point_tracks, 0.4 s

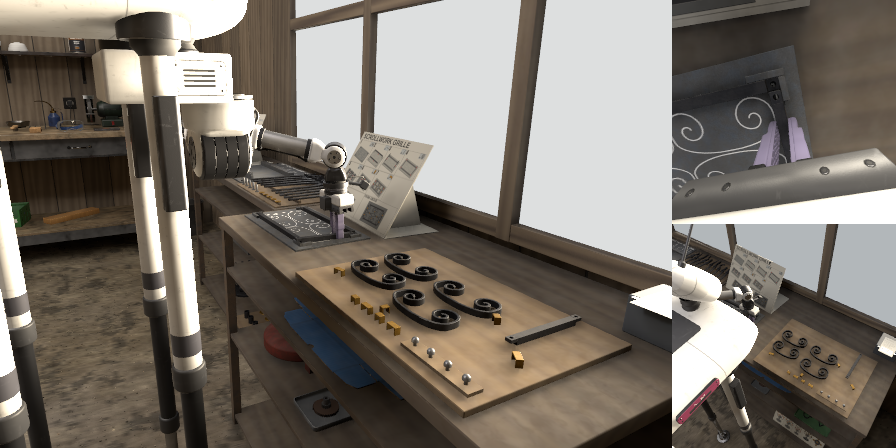R 5 26 1374, 4 95 30, 50 24 -83, 14. Base. Camera 434, 1 -96 -28
0: (335.0, 191.2, 1.337)
1: (333.6, 230.7, 1.388)
2: (339.6, 233.8, 1.360)
base: (0.000, 0.000, 0.000)

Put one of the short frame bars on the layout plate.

0: (335.2, 192.6, 1.339)
1: (332.4, 231.3, 1.396)
2: (341.2, 235.7, 1.355)
